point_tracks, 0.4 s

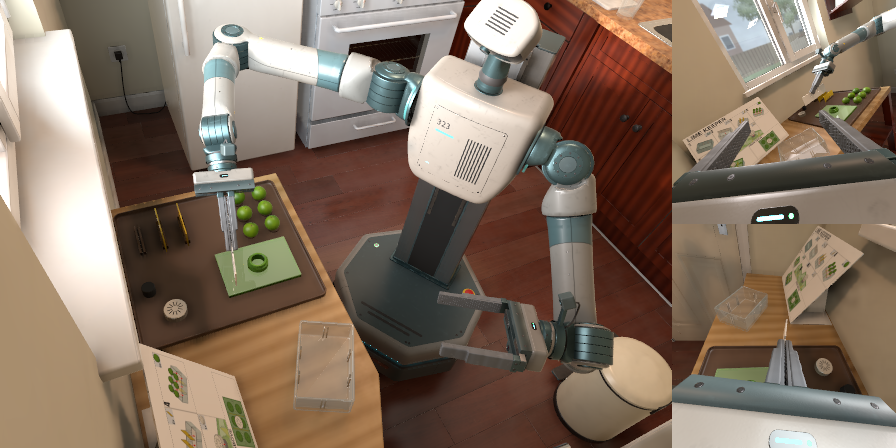R -230 47 1089, 14 99 -9, -96 11 -24, 2. L 202 181 906, -99 -15 8, 15 -51 85, 128. Base. Camera 1041, 11 -65 -75
0: (224.3, 190.9, 1.099)
1: (235.6, 243.7, 1.092)
2: (225.7, 244.9, 1.087)
10: (511.3, 332.3, 0.896)
11: (443.4, 295.8, 0.969)
12: (446.7, 351.1, 0.844)
base: (0.000, 0.000, 0.000)

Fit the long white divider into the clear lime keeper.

0: (263.2, 222.6, 1.058)
1: (270.3, 278.6, 1.049)
2: (260.8, 279.1, 1.045)
10: (511.5, 332.4, 0.896)
11: (443.6, 295.9, 0.969)
12: (446.9, 351.2, 0.843)
